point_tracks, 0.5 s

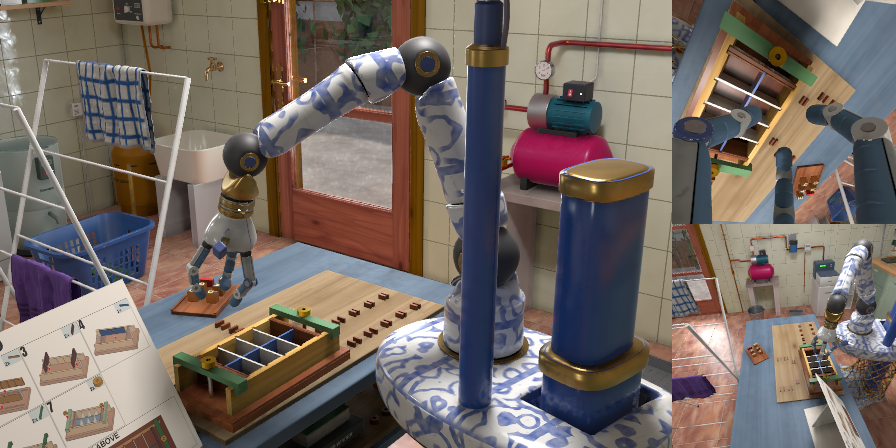R -201 117 1421, -21 91 35, -80 -37 48, 50, tips 0 -33 146, 29 16 147, -28 17 147. Base. Camera 785, -2 -94 -33
0: (231.2, 227.2, 1.379)
1: (234.4, 298.3, 1.404)
2: (205.3, 282.0, 1.438)
3: (0.000, -0.033, 0.146)
4: (0.029, 0.016, 0.147)
5: (-0.028, 0.017, 0.147)
base: (0.000, 0.000, 0.000)

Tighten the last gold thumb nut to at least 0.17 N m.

0: (258.2, 188.8, 1.408)
1: (247.6, 256.9, 1.440)
2: (217.5, 236.2, 1.460)
5: (-0.029, 0.017, 0.147)
